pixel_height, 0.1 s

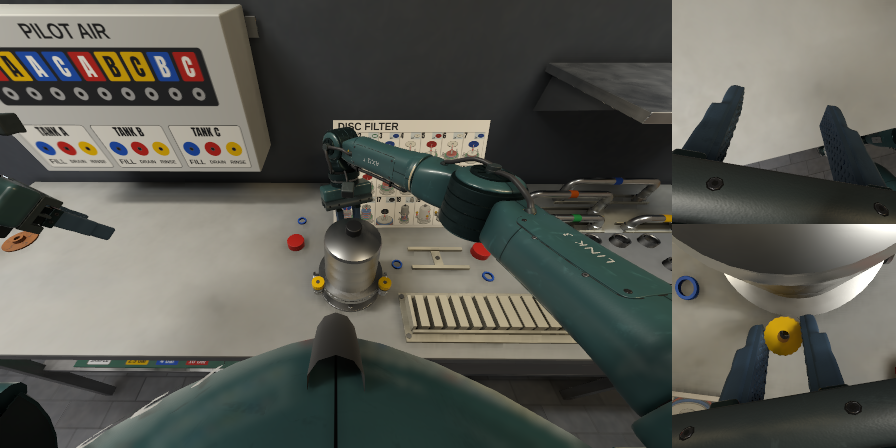R 35 456 403, 12 92 -37, -96 0 -30, 26. L -397 289 270, 18 91 38, 91 0 -42, 60. Base. Head 0 47. Camera 555, 0 73 68, 100 0 0

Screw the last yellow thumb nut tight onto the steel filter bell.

R349233089500500500474 L088224265
